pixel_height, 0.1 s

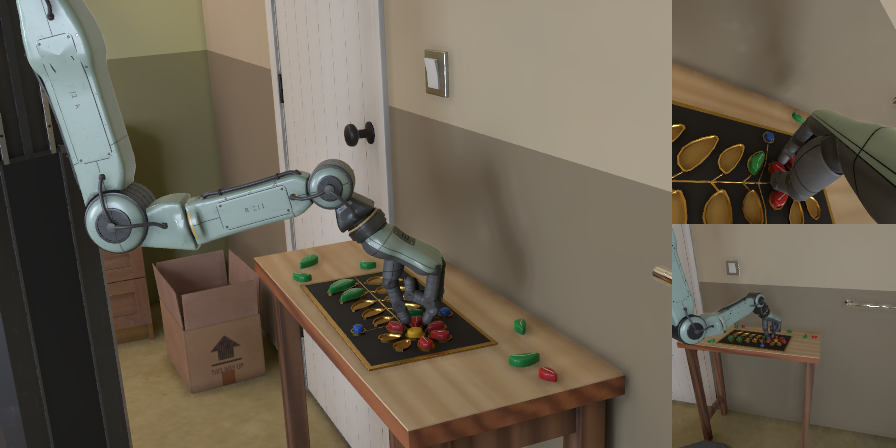R 97 551 1286, 0 100 0, 99 0 -16, 6, tips 20 37 149, 21 73 151, 9 52 81, -14 50 72. Base. Camera 575, -2 29 96, 100 7 0

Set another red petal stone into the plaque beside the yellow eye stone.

R416313025500500500501t500500500i500501500m500500500r501501499 B500500500
